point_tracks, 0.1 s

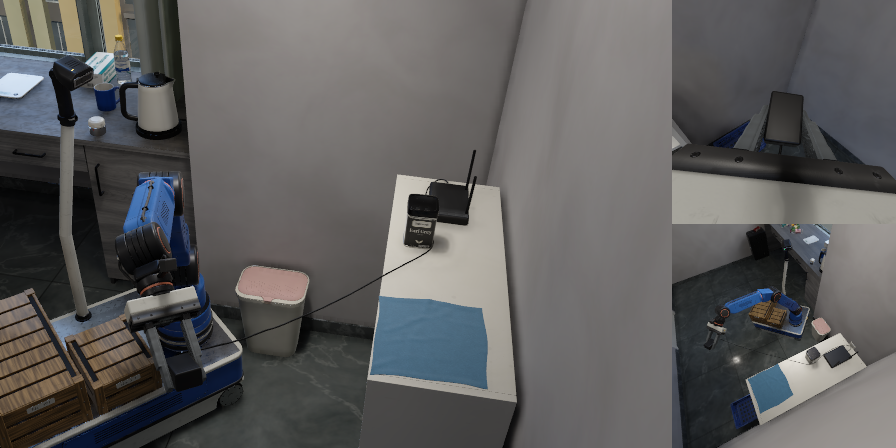R -275 283 1252, 37 86 -35, -86 17 -49, 49. Camera 2121, 6 -81 -59
0: (164.7, 318.8, 1.294)
1: (201.7, 373.4, 1.269)
2: (164.9, 384.3, 1.235)

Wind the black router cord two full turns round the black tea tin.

0: (167.1, 316.1, 1.299)
1: (201.6, 371.3, 1.271)
2: (170.2, 380.5, 1.243)
